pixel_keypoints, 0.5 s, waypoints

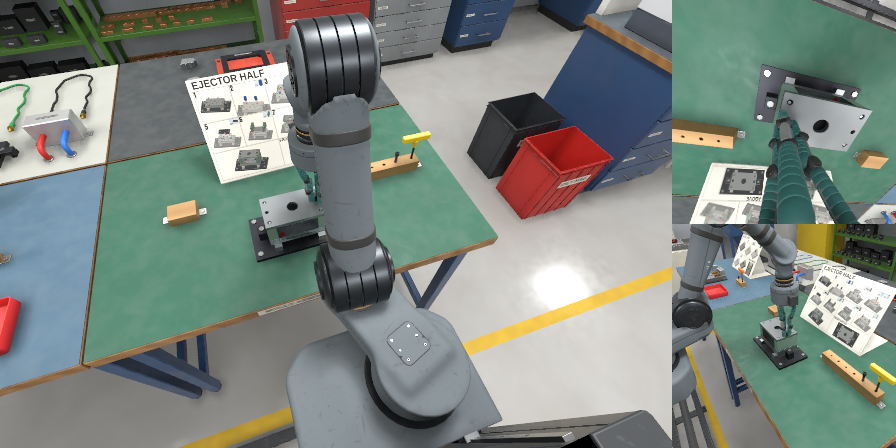R -49 -71 809, 0 57 82, -27 79 -55, 12. Base. Camera 748, 0 -57 -82

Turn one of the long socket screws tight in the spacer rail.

R477407500488452498472462502 B500500500
